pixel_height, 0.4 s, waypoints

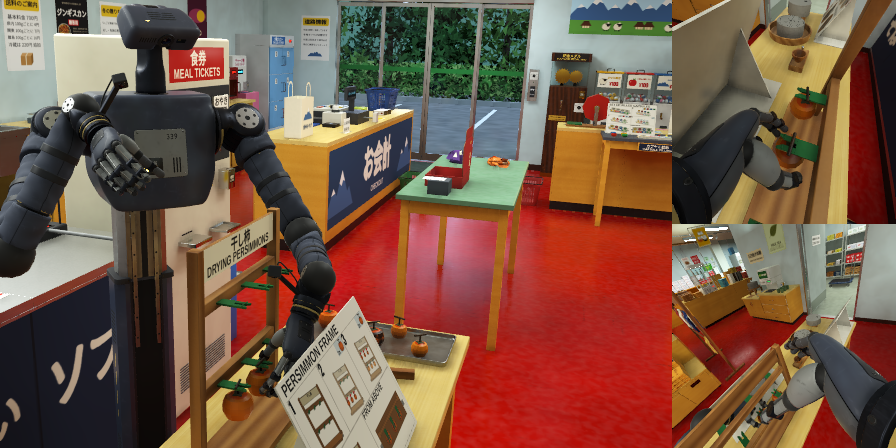R -333 249 1252, 78 62 -5, 0 -8 -100, 96, tips 15 -12 123, 21 106 124, 4 106 125, -13 107 122, -28 104 102. L -120 639 1238, -61 80 1, -29 -23 93, 67, tips 15 -6 124, 24 -87 125, 6 -87 125, -10 -40 63, -22 -39 58. Base. Camera 771, 1 25 97, 100 -3 0

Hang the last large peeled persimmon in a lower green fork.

R150175522 L283349170500491501501t500501500i500500500m501500500r500500503l500500501
